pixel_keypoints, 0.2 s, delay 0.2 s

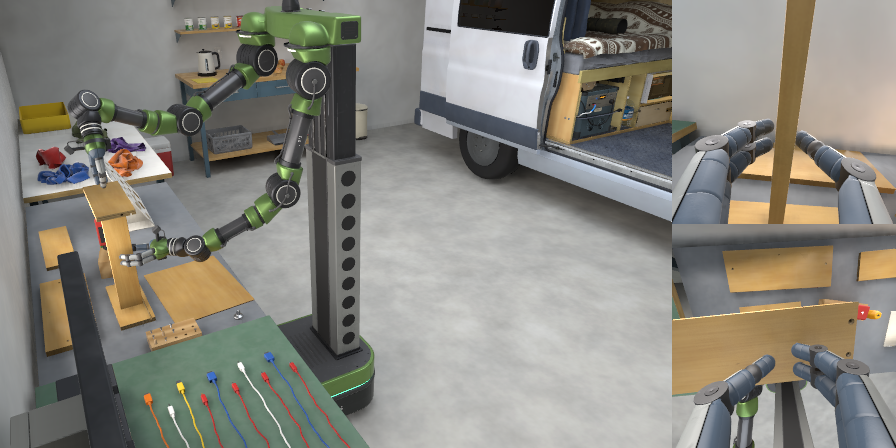R -735 -135 1692, -2 88 47, -50 -41 76, 18, tips 0 -18 145, 12 17 147, -12 17 146. L -689 106 1749, -86 22 -45, -51 -37 78, 22, tips 0 20 146, 12 -19 147, -12 -19 147. Base. Camera 1045, -1 -90 -43

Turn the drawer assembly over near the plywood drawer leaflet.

R260380500t500500500i500500500m500500500 L326534500288545495289549505t500492500i500508500m500508500 B500500500
